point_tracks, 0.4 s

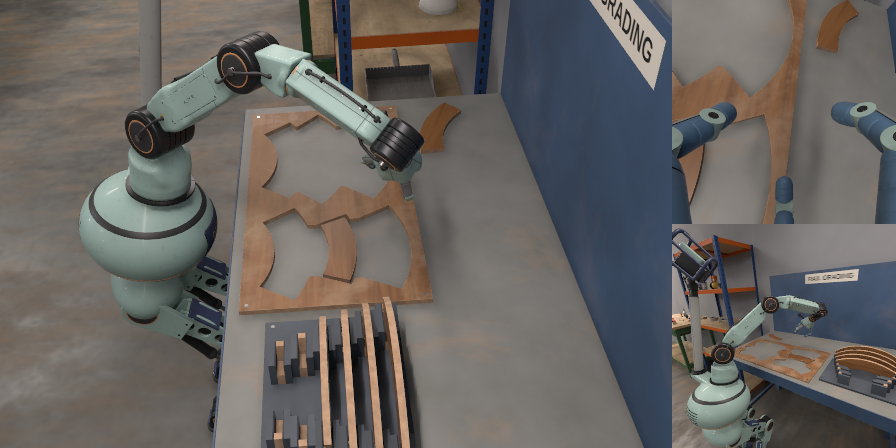R 130 -116 1595, 9 10 99, 98 18 -10, 92, tips 0 -54 146, 47 26 146, -47 27 146. Base. Camera 1115, -5 -76 -65
0: (396.6, 157.6, 1.476)
1: (370.8, 163.4, 1.601)
2: (423.3, 172.8, 1.589)
3: (0.000, -0.054, 0.146)
4: (0.047, 0.026, 0.146)
5: (-0.047, 0.027, 0.146)
base: (0.000, 0.000, 0.000)

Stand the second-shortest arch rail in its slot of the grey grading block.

0: (422.8, 123.5, 1.560)
1: (388.1, 145.0, 1.672)
2: (438.5, 145.6, 1.679)
4: (0.047, 0.027, 0.146)
5: (-0.048, 0.027, 0.146)
